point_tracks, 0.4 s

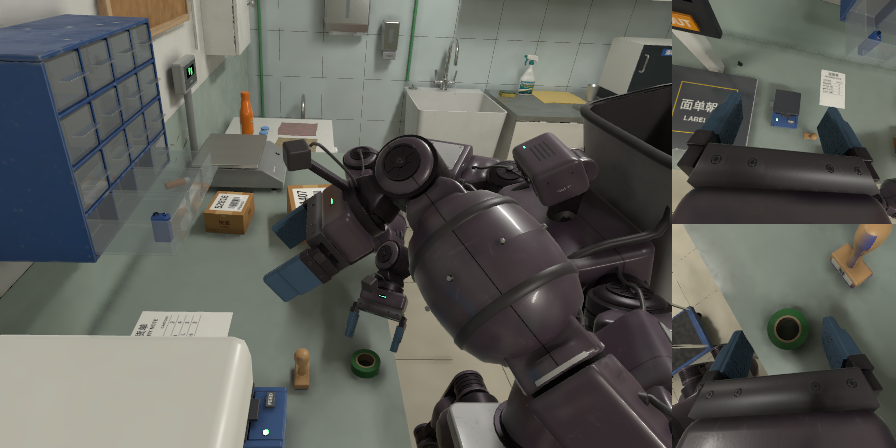R 74 237 933, -31 92 -24, -92 -23 31, 86. L -59 38 529, -81 52 27, -3 -51 86, 94. Camera 733, 4 -86 -50
0: (387.7, 282.4, 0.962)
1: (395.8, 345.8, 0.917)
2: (347.2, 329.7, 0.950)
10: (370.3, 201.3, 0.497)
11: (287.7, 230.2, 0.578)
12: (281.7, 286.1, 0.480)

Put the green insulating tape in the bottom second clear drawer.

0: (382.3, 298.7, 0.958)
1: (390.6, 363.2, 0.914)
2: (341.8, 346.7, 0.946)
10: (370.4, 201.5, 0.497)
11: (287.8, 230.4, 0.578)
12: (281.9, 286.2, 0.481)
